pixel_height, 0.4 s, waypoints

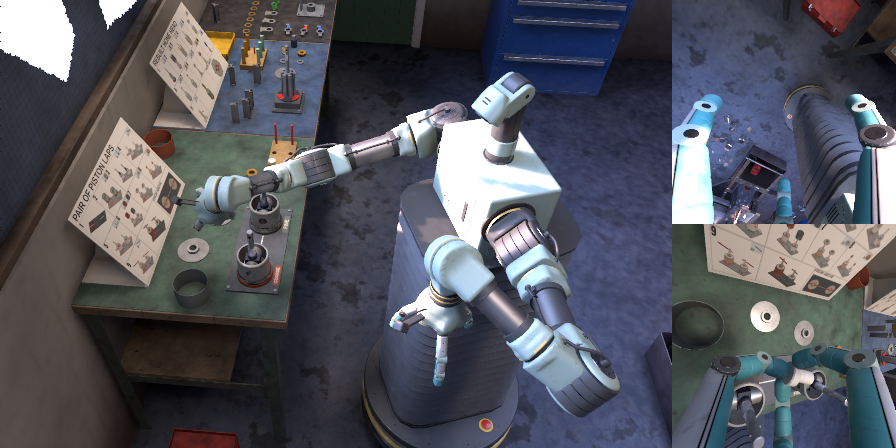R -320 1172 1107, -33 81 47, 51 -27 82, 12, tips 0 -3 129, 18 8 131, -17 8 131. L 206 1005 628, 0 100 0, -87 0 50, 142, tips 0 82 147, 71 -41 147, -71 -41 147. Base. Camera 1390, 1 73 68, 100 -2 0

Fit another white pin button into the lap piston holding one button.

R233255166500470463488t500502498i490498494m510498495 L433340385500500500500 B500500500
